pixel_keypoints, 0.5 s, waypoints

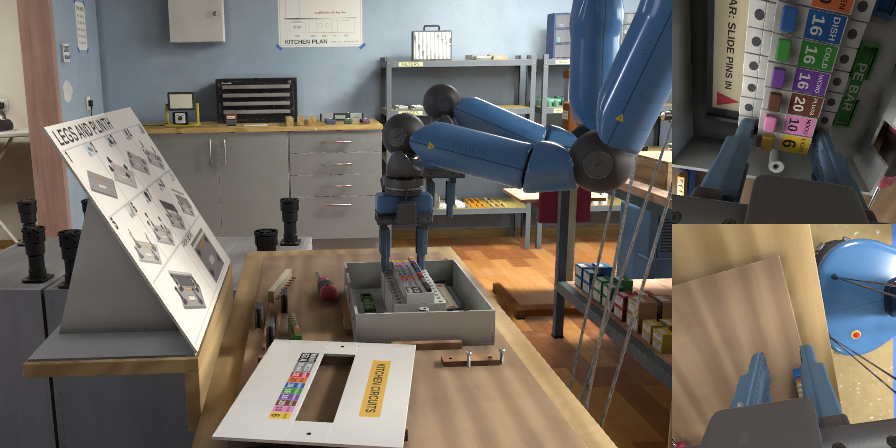R 215 -26 1566, 1 98 21, 100 -1 -3, 29. L 118 68 1331, 1 98 21, -100 2 -5, 52. Base. Camera 414, -1 -98 -20

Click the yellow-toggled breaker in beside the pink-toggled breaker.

R604401489 L566443493544545493587542493 B500500500
